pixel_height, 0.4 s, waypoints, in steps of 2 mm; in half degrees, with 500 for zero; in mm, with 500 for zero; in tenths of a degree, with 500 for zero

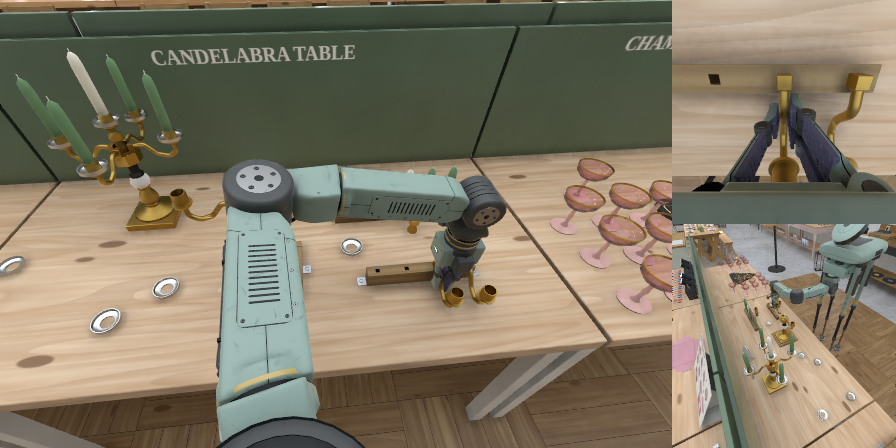R 242 584 410, 0 100 5, 100 0 10, 10. Base. Camera 1353, 0 70 71, 100 0 0

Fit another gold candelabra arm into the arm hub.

R444266411500500500490 B500500500
